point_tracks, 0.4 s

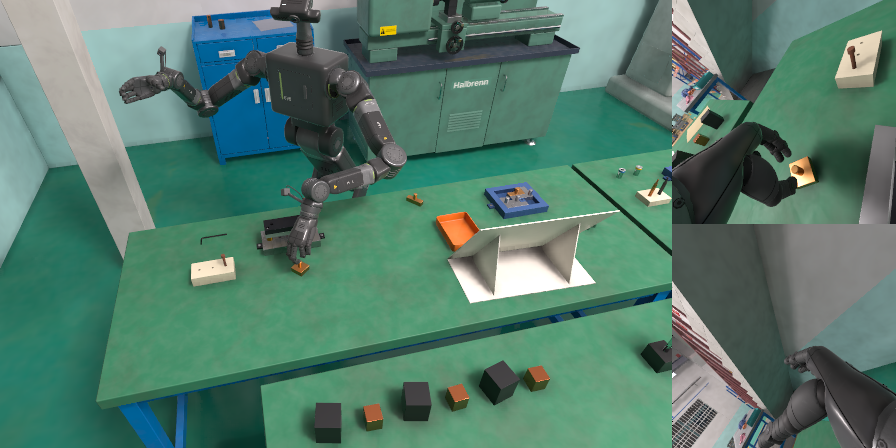R -640 -446 1470, 38 49 -79, -92 18 -34, 96, tips 15 -12 123, 21 106 124, 4 106 125, -13 107 122, -28 104 102. L -119 100 1440, 2 76 65, 44 -59 67, 28, tips 15 -25 124, 23 -68 125, 6 -69 125, -10 -40 66, -21 -39 59. Base. Camera 1081, -2 -76 -65
0: (140.2, 79.7, 1.564)
1: (160.0, 86.8, 1.489)
2: (122.4, 89.4, 1.450)
3: (0.015, -0.012, 0.123)
4: (0.021, 0.106, 0.124)
5: (0.004, 0.106, 0.125)
6: (-0.013, 0.107, 0.122)
7: (-0.028, 0.104, 0.102)
10: (295.2, 226.0, 1.361)
11: (301.9, 249.1, 1.456)
12: (294.5, 258.6, 1.423)
13: (0.015, -0.025, 0.124)
14: (0.023, -0.068, 0.125)
15: (0.006, -0.069, 0.125)
16: (-0.010, -0.040, 0.066)
17: (-0.021, -0.039, 0.059)
base: (0.000, 0.000, 0.000)

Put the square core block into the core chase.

10: (295.7, 233.1, 1.378)
11: (301.5, 256.5, 1.469)
12: (295.7, 264.0, 1.444)
13: (0.015, -0.029, 0.124)
14: (0.023, -0.063, 0.125)
15: (0.006, -0.061, 0.125)
